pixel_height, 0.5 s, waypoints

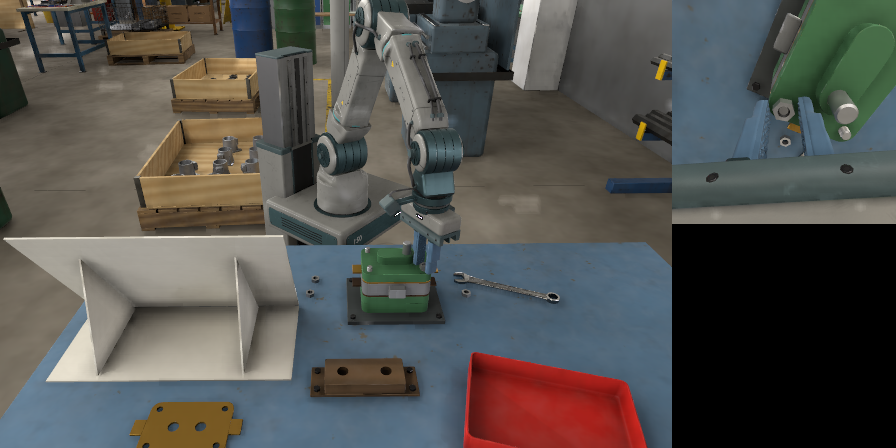R 162 514 726, 0 100 0, -50 0 86, 24. Base. Camera 635, -1 51 86, 100 1 0

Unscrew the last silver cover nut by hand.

R424261122499595500479
